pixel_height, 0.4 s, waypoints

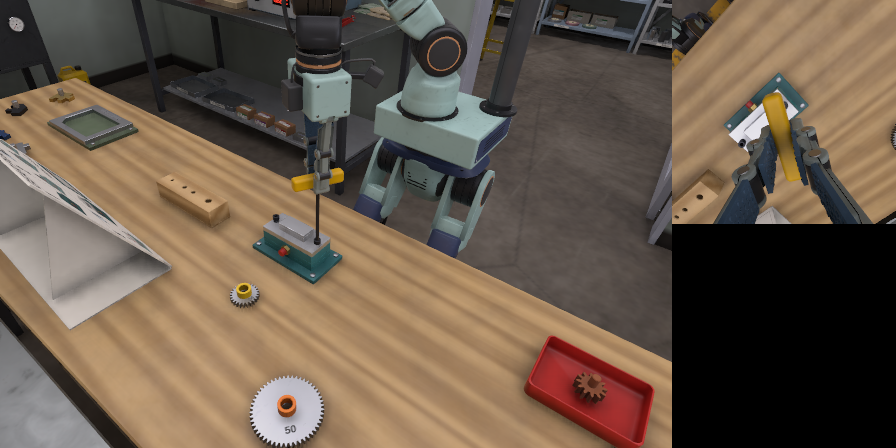R -20 395 607, 0 100 -1, 42 -1 -91, 17. Base. Camera 596, 2 63 78, 100 -3 0

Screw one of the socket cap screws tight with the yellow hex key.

R317177199500576499484 B500500500
